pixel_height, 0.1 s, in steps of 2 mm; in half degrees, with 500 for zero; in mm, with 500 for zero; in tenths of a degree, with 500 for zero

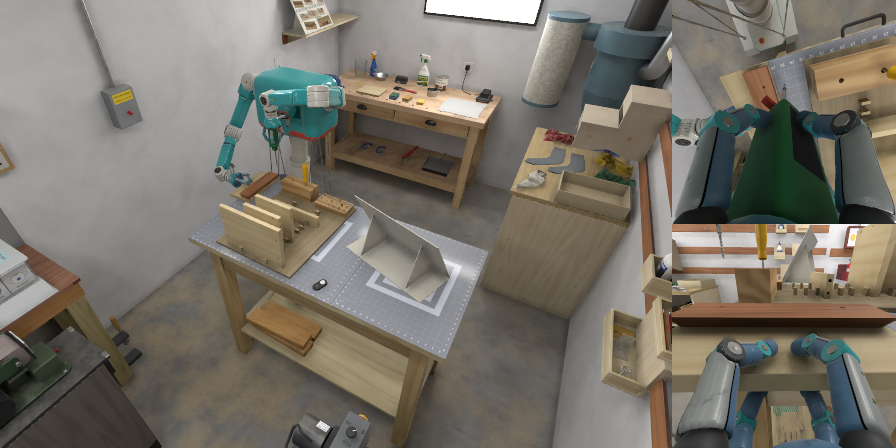R -473 1154 1749, 86 -1 -51, -36 70 -61, 22, tips 0 -17 123, 17 0 122, 0 18 123, -18 0 123. L -312 892 1757, 1 100 0, 100 -1 -3, 35, tips 0 23 123, 24 0 122, 0 -25 123, -24 0 122. Base. Camera 2123, 0 63 77, 100 0 0

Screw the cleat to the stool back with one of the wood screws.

R248183485501500499485t498522487i464507471m495457455r542505457 L265141604500500501485t500467479i458500467m500544464r542500467 B500500500
